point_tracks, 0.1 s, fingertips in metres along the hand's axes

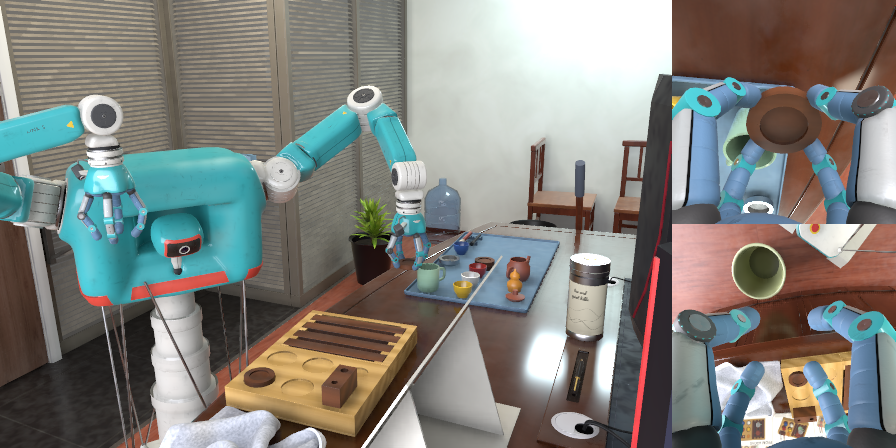R -404 15 1071, 3 96 27, 98 -9 19, 51, tips 0 -32 123, 32 0 123, 0 32 123, -32 0 123. L 178 92 1423, 3 96 27, -92 14 -37, 48, tips 0 31 122, 31 0 123, 0 -31 122, -31 0 123. Base. Camera 564, -3 -96 -26
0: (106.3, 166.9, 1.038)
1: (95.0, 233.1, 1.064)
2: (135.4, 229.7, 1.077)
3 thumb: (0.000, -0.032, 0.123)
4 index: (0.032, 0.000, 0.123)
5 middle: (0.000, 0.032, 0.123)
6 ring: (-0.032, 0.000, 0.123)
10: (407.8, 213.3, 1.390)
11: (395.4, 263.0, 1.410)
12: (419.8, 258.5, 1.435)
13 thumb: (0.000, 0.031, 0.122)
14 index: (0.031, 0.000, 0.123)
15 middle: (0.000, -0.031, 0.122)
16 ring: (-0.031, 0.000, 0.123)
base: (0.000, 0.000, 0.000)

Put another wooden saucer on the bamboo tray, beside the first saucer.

0: (106.3, 166.9, 1.038)
1: (94.9, 233.1, 1.064)
2: (135.5, 229.6, 1.077)
3 thumb: (0.000, -0.032, 0.124)
10: (396.1, 219.4, 1.350)
11: (386.3, 270.0, 1.372)
12: (406.1, 266.4, 1.392)
13 thumb: (0.000, 0.018, 0.118)
14 index: (0.012, 0.000, 0.116)
15 middle: (0.000, -0.012, 0.115)
16 ring: (-0.012, 0.000, 0.116)
